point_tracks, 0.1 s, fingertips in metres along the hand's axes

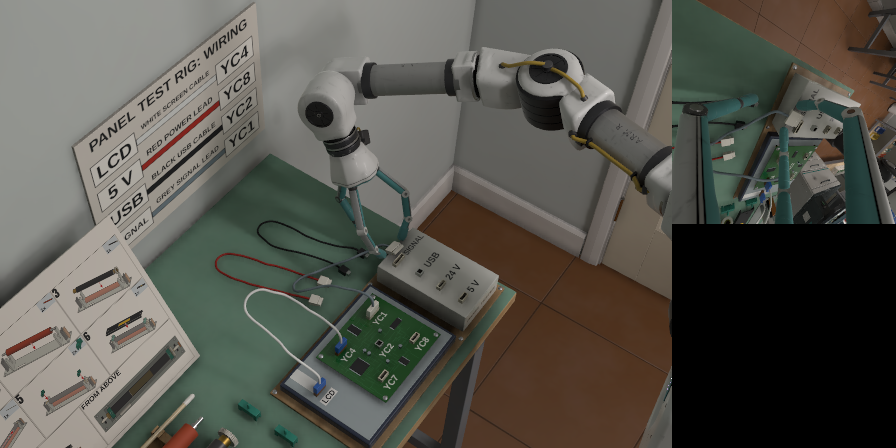R 87 31 1754, 35 78 52, 65 19 -73, 60, tips 0 -51 199, 25 14 199, -25 14 199. Base. Camera 1437, 0 -63 -78
0: (361.0, 186.4, 1.692)
1: (368.9, 236.4, 1.783)
2: (400.1, 245.5, 1.724)
3 thumb: (0.000, -0.051, 0.199)
4 index: (0.025, 0.014, 0.199)
5 middle: (-0.025, 0.014, 0.199)
base: (0.000, 0.000, 0.000)

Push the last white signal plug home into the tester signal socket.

0: (361.3, 187.3, 1.692)
1: (369.0, 237.2, 1.783)
2: (400.5, 246.4, 1.724)
3 thumb: (0.000, -0.052, 0.200)
5 middle: (-0.025, 0.015, 0.199)
